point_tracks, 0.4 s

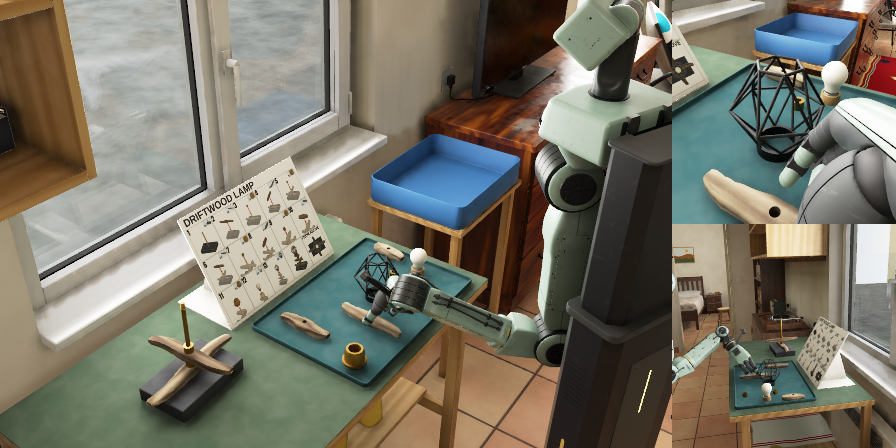R 92 215 1839, -47 60 65, 45 -47 76, 29, tips 19 23 149, 20 90 150, 8 52 89, -13 48 80. Base. Camera 1196, 0 -85 -53
0: (398.2, 284.0, 1.761)
1: (368.5, 316.2, 1.821)
2: (376.7, 305.1, 1.858)
3: (0.019, 0.023, 0.149)
4: (0.020, 0.090, 0.150)
5: (0.008, 0.052, 0.089)
6: (-0.013, 0.048, 0.080)
base: (0.000, 0.000, 0.000)

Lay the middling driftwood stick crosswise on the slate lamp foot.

0: (396.7, 290.3, 1.772)
1: (368.0, 321.0, 1.836)
2: (374.8, 311.9, 1.866)
3: (0.019, 0.029, 0.148)
4: (0.020, 0.084, 0.150)
5: (0.007, 0.052, 0.090)
6: (-0.014, 0.049, 0.079)
